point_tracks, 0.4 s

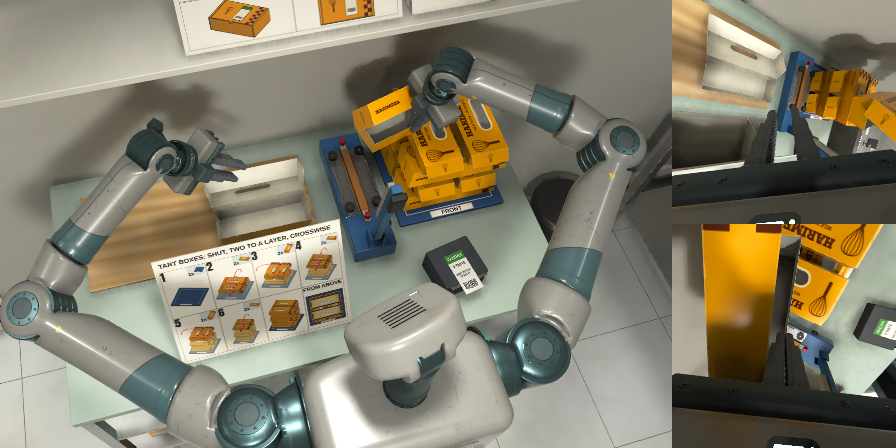R 179 -224 1520, -16 27 95, 50 85 -16, 1. L -216 -115 1439, 45 5 89, 60 -75 -26, 22. Base. Camera 1578, 3 -48 -88
0: (429.5, 101.0, 1.406)
1: (411.6, 120.5, 1.521)
2: (416.3, 128.1, 1.518)
10: (199.2, 162.5, 1.332)
11: (240.1, 162.1, 1.434)
12: (229.1, 177.2, 1.445)
base: (0.000, 0.000, 0.000)

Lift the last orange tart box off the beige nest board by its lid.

0: (459.0, 91.2, 1.474)
1: (441.7, 106.1, 1.593)
2: (444.4, 113.9, 1.590)
10: (192.0, 159.0, 1.437)
11: (226.9, 170.4, 1.543)
12: (213.5, 182.2, 1.547)
